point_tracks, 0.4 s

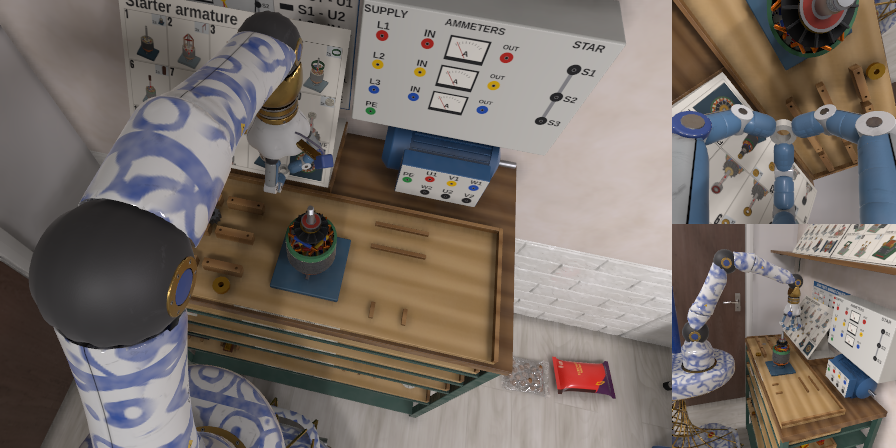R -87 -84 726, -4 48 88, -95 25 -18, 16, tips 0 -16 131, 14 8 131, -14 8 132. Base. Camera 797, 4 -48 -87
0: (276.8, 122.9, 0.620)
1: (292.8, 169.8, 0.729)
2: (271.2, 174.8, 0.722)
3: (0.000, -0.016, 0.131)
4: (0.014, 0.008, 0.131)
5: (-0.014, 0.008, 0.132)
base: (0.000, 0.000, 0.000)

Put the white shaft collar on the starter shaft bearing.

0: (303.5, 141.6, 0.549)
1: (311.9, 192.3, 0.656)
2: (297.9, 195.7, 0.652)
3: (0.000, -0.012, 0.129)
4: (0.008, 0.005, 0.128)
5: (-0.008, 0.004, 0.128)
